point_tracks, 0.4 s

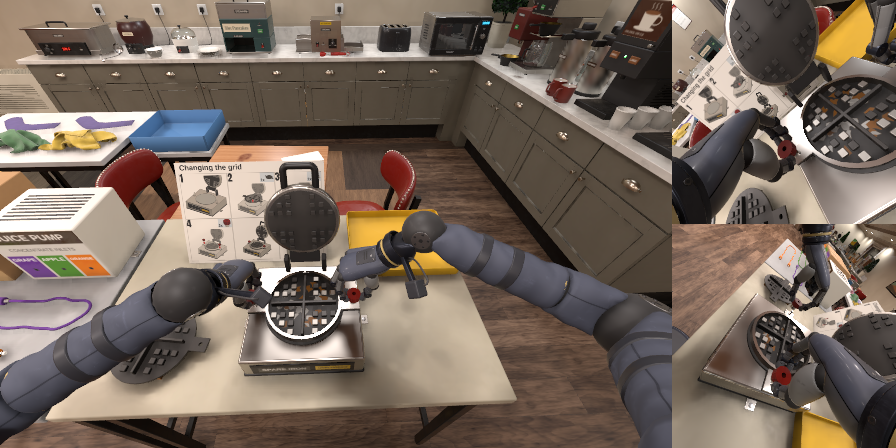R 38 155 592, -4 72 69, -100 -9 3, 20, tips 16 27 124, 23 61 125, 5 63 125, -9 41 58, -21 40 52. L -187 158 588, 0 69 72, -9 72 -69, 21, tips 15 -31 124, 24 -66 125, 6 -67 124, -10 -42 56, -22 -42 51. Base. Camera 1465, 0 -72 -69
0: (357.5, 259.3, 0.509)
1: (361.3, 294.7, 0.591)
2: (343.0, 292.9, 0.593)
3: (0.016, 0.027, 0.124)
4: (0.023, 0.061, 0.125)
5: (0.005, 0.063, 0.125)
6: (-0.009, 0.041, 0.058)
7: (-0.021, 0.040, 0.052)
10: (234.0, 263.5, 0.501)
11: (245.9, 304.3, 0.574)
12: (251.8, 287.2, 0.602)
13: (0.015, -0.031, 0.124)
14: (0.024, -0.066, 0.125)
15: (0.006, -0.067, 0.124)
16: (-0.010, -0.042, 0.056)
17: (-0.022, -0.042, 0.051)
base: (0.000, 0.000, 0.000)

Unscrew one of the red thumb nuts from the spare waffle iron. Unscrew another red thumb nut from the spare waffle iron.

0: (354.3, 290.7, 0.467)
1: (354.9, 325.2, 0.547)
2: (343.8, 318.9, 0.556)
3: (0.016, 0.046, 0.118)
4: (0.022, 0.052, 0.122)
5: (0.005, 0.052, 0.120)
6: (-0.010, 0.041, 0.057)
7: (-0.022, 0.042, 0.051)
10: (230.4, 284.0, 0.470)
11: (243.3, 320.3, 0.548)
12: (252.8, 310.3, 0.563)
13: (0.017, -0.050, 0.117)
14: (0.022, -0.056, 0.122)
15: (0.006, -0.059, 0.121)
17: (-0.022, -0.041, 0.051)
